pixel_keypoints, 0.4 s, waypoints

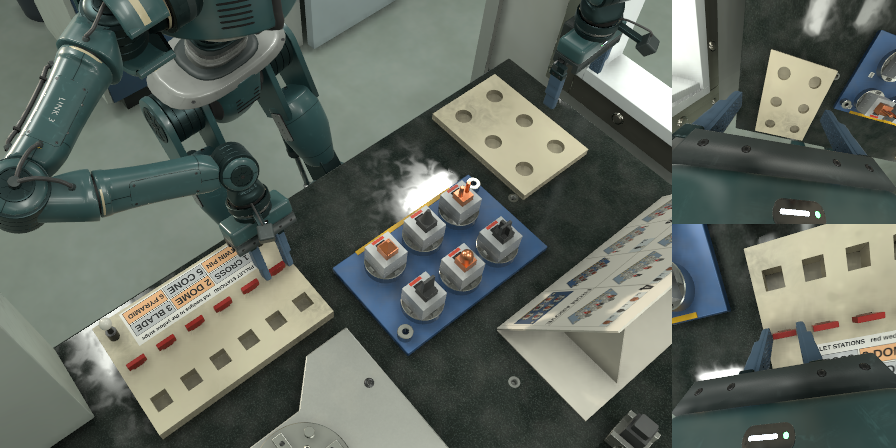R -101 69 1191, 24 74 62, -79 52 -32, 34. L 405 -241 1205, 3 53 85, -76 56 -33, 110. Base. Camera 1085, -2 -53 -85

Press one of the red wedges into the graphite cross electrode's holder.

R417476495444552491434562500 L755208500710317500759261500 B500500500
